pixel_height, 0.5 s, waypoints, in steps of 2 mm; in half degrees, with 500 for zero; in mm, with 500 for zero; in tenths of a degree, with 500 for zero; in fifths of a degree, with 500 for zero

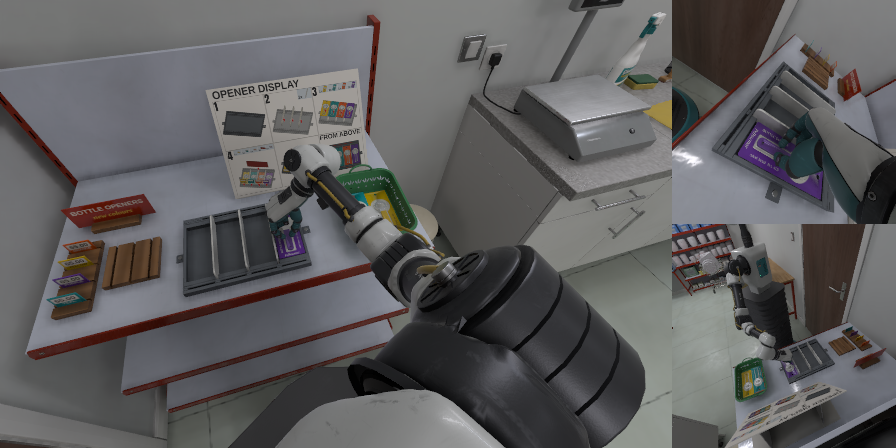R -126 658 494, 2 100 -6, -96 0 -30, 1, tips 16 36 123, 16 59 124, 7 45 63, -10 42 56, -22 41 51. Base. Head -46 51. Camera 1543, 0 78 63, 100 0 0

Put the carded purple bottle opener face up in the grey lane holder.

R287236437500500500499t500508498i501493498m500500500r500500501l501500501 B500500500
